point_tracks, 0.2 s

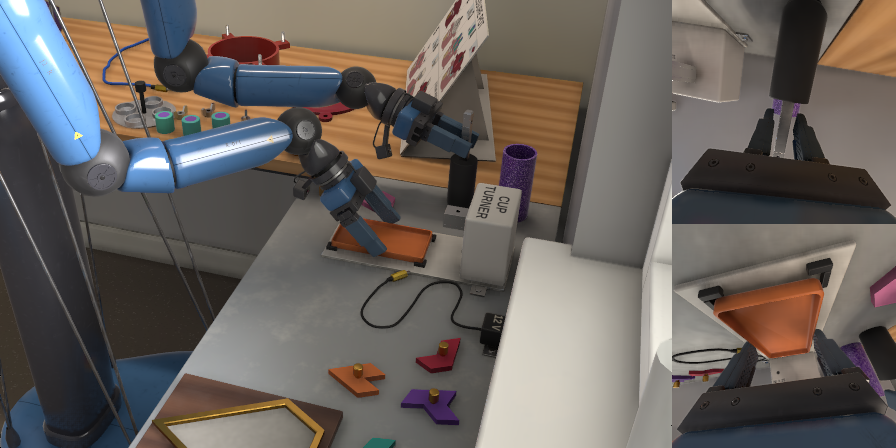R 79 14 1375, 62 72 29, 31 -57 76, 78. L 228 -141 1435, 86 47 -20, 45 -50 74, 29. Base. Camera 820, 0 -82 -57
0: (337.6, 178.0, 1.340)
1: (374.3, 248.7, 1.338)
2: (389.9, 214.5, 1.412)
10: (405.3, 112.1, 1.459)
11: (470.2, 136.4, 1.453)
12: (460.9, 148.6, 1.417)
base: (0.000, 0.000, 0.000)

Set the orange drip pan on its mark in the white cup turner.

0: (337.6, 178.6, 1.344)
1: (373.5, 249.0, 1.339)
2: (388.6, 217.7, 1.414)
10: (405.1, 112.1, 1.458)
11: (470.0, 136.5, 1.452)
12: (460.7, 148.6, 1.416)
base: (0.000, 0.000, -0.001)
